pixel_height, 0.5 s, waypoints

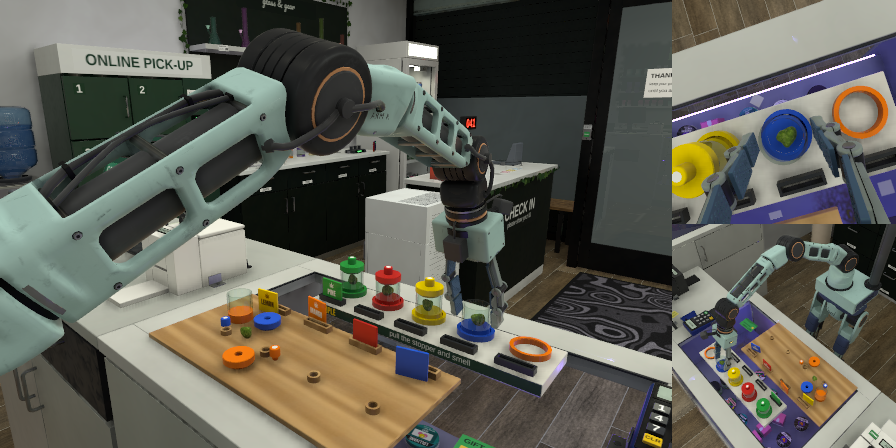R 241 346 739, 21 96 20, 71 0 -70, 64. Base. Camera 420, 0 25 97, 100 1 0

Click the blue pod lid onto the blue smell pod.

R475291104500499500499
